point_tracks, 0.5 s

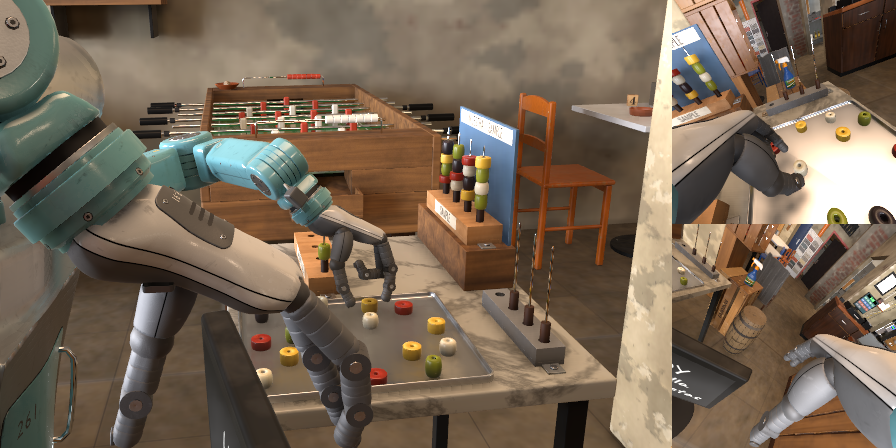R -54 107 371, 1 95 31, 100 -4 9, 96, tips 15 -12 123, 21 106 124, 4 106 125. L 46 102 972, 13 99 -5, -94 11 -31, 24, tips 15 -20 124, 15 -74 126, 7 -44 74. Base. Camera 447, -1 -95 -31
0: (222.9, 208.0, 0.333)
1: (127.7, 425.0, 0.366)
2: (341.7, 411.8, 0.376)
3: (0.015, -0.012, 0.123)
4: (0.021, 0.106, 0.124)
5: (0.004, 0.106, 0.125)
10: (355.5, 211.2, 0.978)
11: (352.3, 296.2, 0.966)
12: (381.0, 291.7, 0.979)
13: (0.015, -0.020, 0.124)
14: (0.015, -0.074, 0.126)
15: (0.007, -0.044, 0.074)
base: (0.000, 0.000, 0.000)

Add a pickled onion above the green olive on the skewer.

0: (223.3, 208.3, 0.333)
1: (128.0, 425.2, 0.366)
2: (342.0, 412.1, 0.376)
10: (358.1, 231.4, 0.977)
11: (359.2, 316.0, 0.967)
12: (379.3, 312.7, 0.976)
13: (0.016, -0.028, 0.124)
14: (0.015, -0.063, 0.126)
15: (0.006, -0.044, 0.074)
